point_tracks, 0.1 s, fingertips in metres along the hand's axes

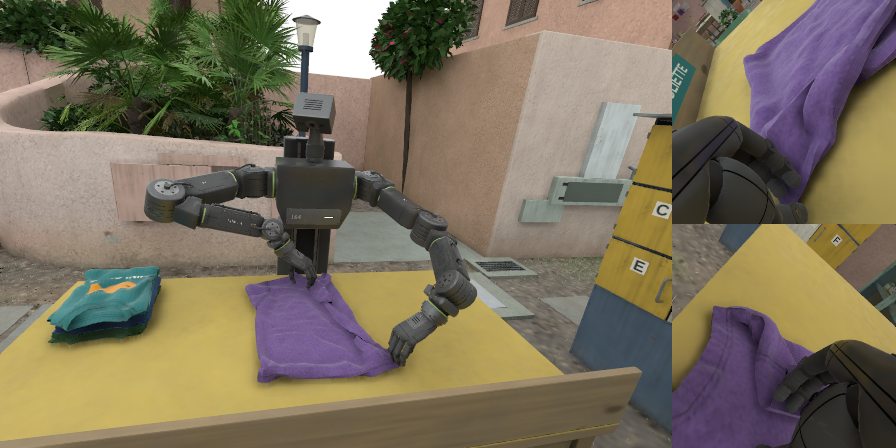R -110 185 1044, -5 95 32, 100 7 -3, 36, tips 13 15 104, 18 64 105, 4 63 105, -10 64 102, -23 65 92. L 155 309 771, -12 94 31, 94 1 33, 13, tips 12 -28 104, 19 -53 105, 3 -55 107, -11 -54 103, -24 -58 92. Base. Camera 1329, 7 -94 -32
0: (301.3, 246.1, 1.005)
1: (291.9, 280.0, 1.045)
2: (309.2, 281.3, 1.043)
3 thumb: (0.013, 0.015, 0.104)
4 index: (0.018, 0.064, 0.105)
5 middle: (0.004, 0.063, 0.105)
6 ring: (-0.010, 0.064, 0.102)
7 little: (-0.023, 0.065, 0.092)
10: (410.1, 309.9, 0.734)
11: (406.5, 352.7, 0.777)
12: (394.5, 354.4, 0.766)
13 thumb: (0.012, -0.028, 0.104)
14 index: (0.019, -0.053, 0.105)
15 middle: (0.003, -0.055, 0.107)
16 ring: (-0.011, -0.054, 0.103)
17 little: (-0.024, -0.058, 0.092)
base: (0.000, 0.000, 0.000)

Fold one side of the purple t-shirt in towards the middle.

0: (301.4, 245.1, 1.009)
1: (292.2, 278.9, 1.048)
2: (309.4, 280.1, 1.047)
5 middle: (0.003, 0.064, 0.105)
6 ring: (-0.010, 0.063, 0.102)
10: (408.7, 307.1, 0.731)
11: (408.4, 350.0, 0.775)
12: (390.6, 352.0, 0.762)
13 thumb: (0.013, -0.020, 0.104)
14 index: (0.018, -0.059, 0.105)
15 middle: (0.003, -0.059, 0.106)
16 ring: (-0.010, -0.060, 0.102)
17 little: (-0.024, -0.061, 0.092)
